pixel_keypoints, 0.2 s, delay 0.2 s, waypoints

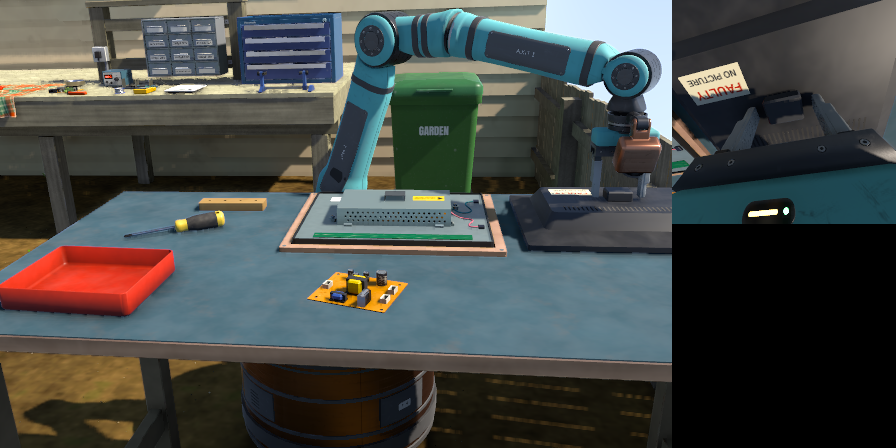R 551 -66 1246, 3 94 34, 99 1 -14, 74. Base. Camera 1296, -4 -94 -33

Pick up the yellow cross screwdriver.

R766322489735414489785415489 B500500500
